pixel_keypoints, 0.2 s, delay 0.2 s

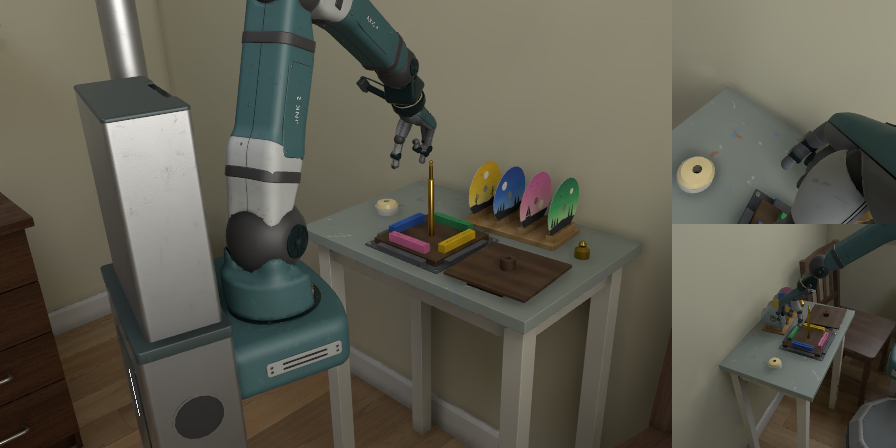R 154 -134 1345, -16 87 47, 77 -18 61, 43, tips 15 7 125, 15 86 126, 6 43 74. Base. Camera 565, -6 -92 -39

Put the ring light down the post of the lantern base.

R570371552547445564569433562t500500500i499500501m500500500 B500500500
